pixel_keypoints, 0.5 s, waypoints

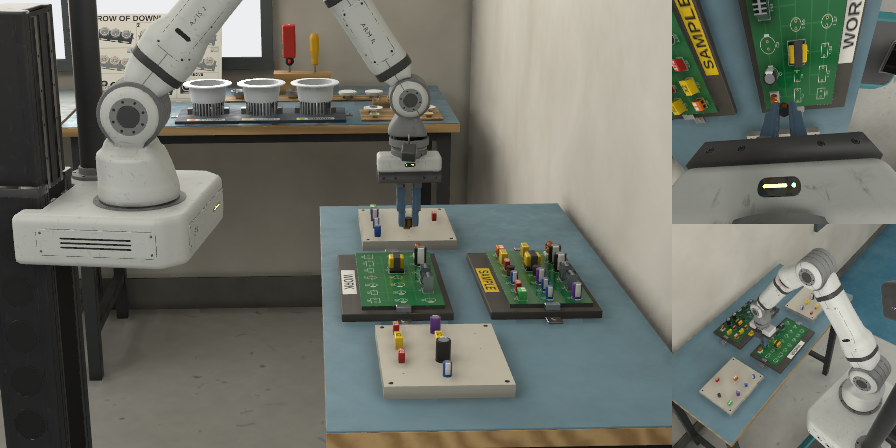R 130 -9 2012, 1 95 30, -100 2 -2, 13. Base. Camera 680, -1 -96 -29

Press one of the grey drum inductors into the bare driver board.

R561425456568526456556526456 B500500500
